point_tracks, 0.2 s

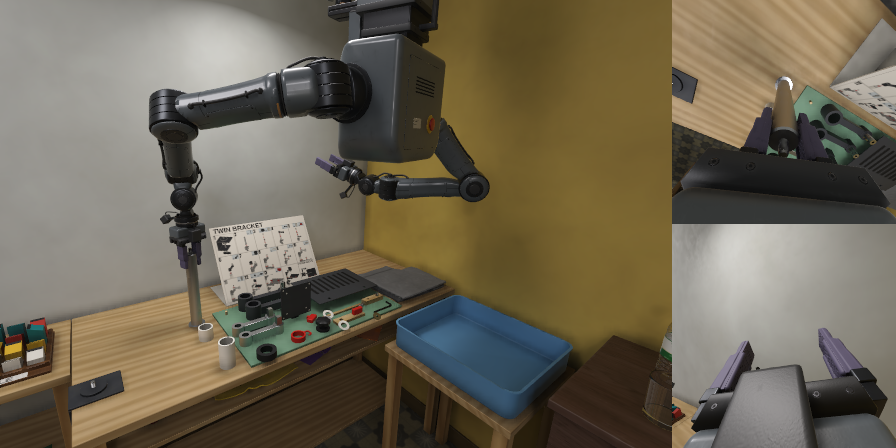R -40 -253 1346, -80 -51 32, 50 -27 82, 94. L -460 122 1081, -2 97 26, 55 -20 81, 35. Base. Camera 1394, 2 -97 -26
0: (349.7, 173.0, 1.307)
1: (317.1, 160.7, 1.299)
2: (332.3, 157.3, 1.393)
10: (186.3, 224.9, 1.049)
11: (197.3, 258.9, 1.103)
12: (181.8, 264.0, 1.058)
base: (0.000, 0.000, 0.000)

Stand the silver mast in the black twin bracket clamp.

0: (349.5, 173.0, 1.307)
1: (316.9, 160.6, 1.299)
2: (332.2, 157.3, 1.392)
10: (180.3, 219.6, 1.028)
11: (186.9, 256.0, 1.068)
12: (181.2, 257.9, 1.051)
